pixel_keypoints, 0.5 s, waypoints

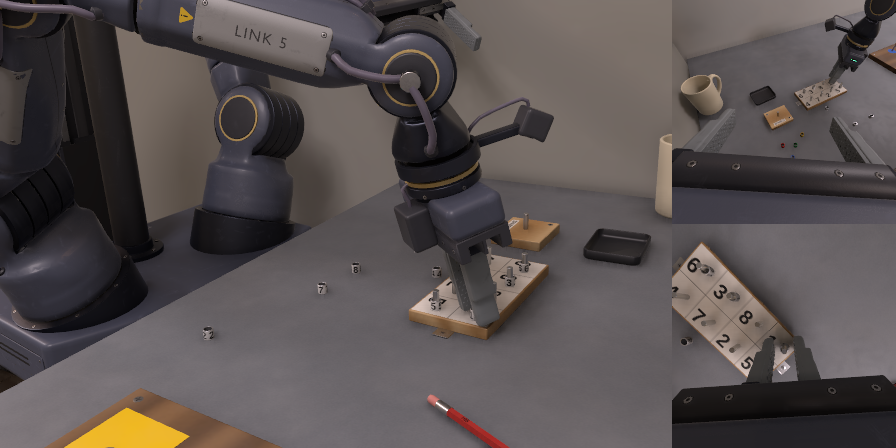R 127 71 633, 30 87 39, 27 31 -91, 22. L 125 -224 897, 43 69 -58, -90 29 -33, 110. Camera 318, -6 -94 -34

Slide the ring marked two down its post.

R553371483583543483600569481 L551168500552254500637223500
